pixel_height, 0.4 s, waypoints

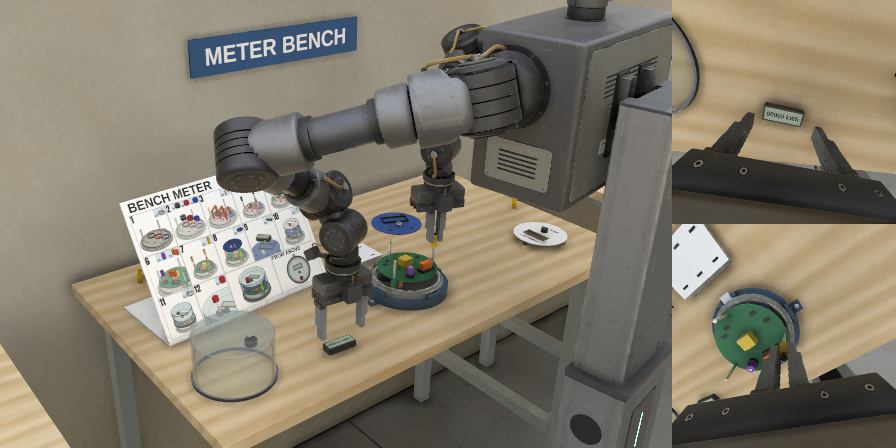R 229 766 1534, 0 100 0, 95 0 30, 11. L 20 841 1277, -1 100 -1, 84 1 54, 80. Base. Camera 893, 0 43 90, 100 -1 0

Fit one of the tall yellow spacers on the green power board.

R432249090500500500489 L340326052 B500500500
